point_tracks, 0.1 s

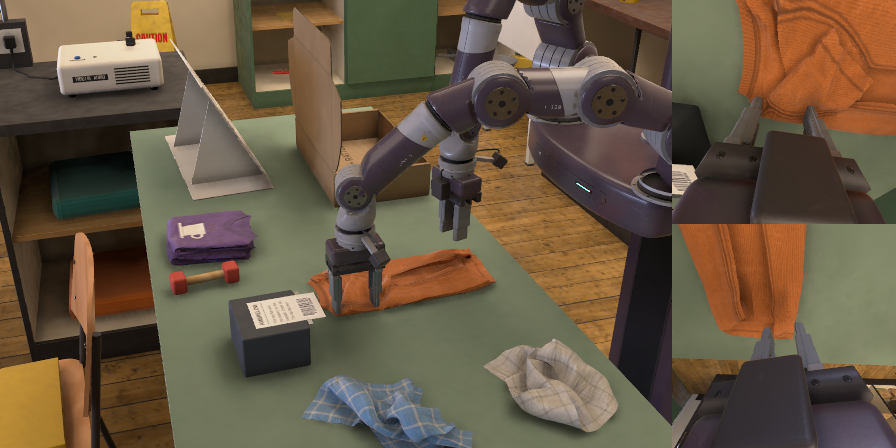R 227 10 1576, 2 88 47, -49 -40 77, 32. L 35 137 1453, 2 88 47, 96 -14 24, 60. Base. Camera 815, -1 -89 -47
0: (455.7, 171.6, 1.520)
1: (460.6, 233.7, 1.556)
2: (444.4, 222.8, 1.596)
10: (354.2, 241.2, 1.397)
11: (375.9, 296.3, 1.463)
12: (333.0, 303.7, 1.444)
base: (0.000, 0.000, 0.000)

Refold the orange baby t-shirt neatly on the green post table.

0: (453.1, 169.3, 1.518)
1: (459.1, 231.7, 1.554)
2: (440.9, 220.5, 1.596)
10: (354.4, 242.7, 1.399)
11: (376.1, 297.7, 1.464)
12: (333.3, 305.2, 1.445)
